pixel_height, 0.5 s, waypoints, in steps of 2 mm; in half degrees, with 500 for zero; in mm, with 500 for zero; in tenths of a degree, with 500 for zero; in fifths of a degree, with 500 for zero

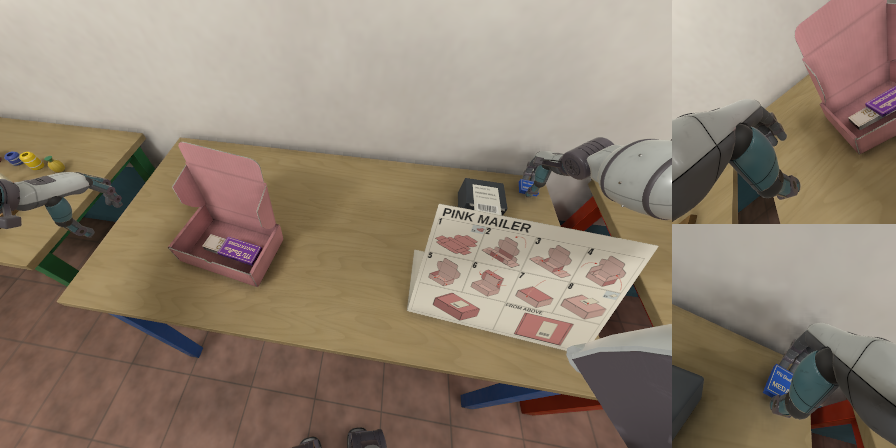R 650 714 678, 1 100 2, 31 -2 95, 49, tips 21 21 153, 30 90 155, 6 91 154. L -585 572 438, 3 100 8, -32 8 -94, 70, tips 22 -13 153, 29 -103 155, 6 -103 154. Base. Head -9 54. Camera 1531, 0 81 58, 100 0 0

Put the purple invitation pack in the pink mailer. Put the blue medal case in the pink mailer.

R542165454500500500485t501513499i500492499m500495499 L099215479500500500501t499500500m500501500 B500500500
